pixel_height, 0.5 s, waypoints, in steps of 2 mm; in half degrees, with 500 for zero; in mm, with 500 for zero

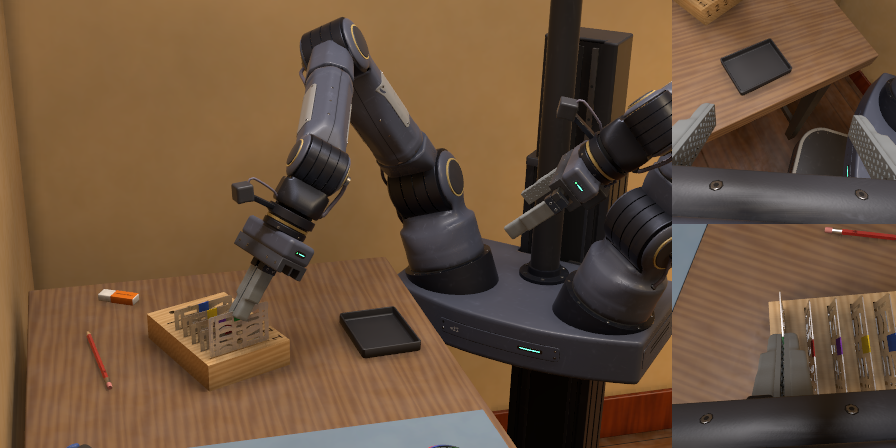R -127 693 1368, -47 82 -33, -57 0 82, 1. L 265 581 1454, -69 67 29, 33 -6 94, 110. Camera 1644, 0 38 92, 100 0 0

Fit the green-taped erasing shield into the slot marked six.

R221267497500500500499 L523210531500500500500
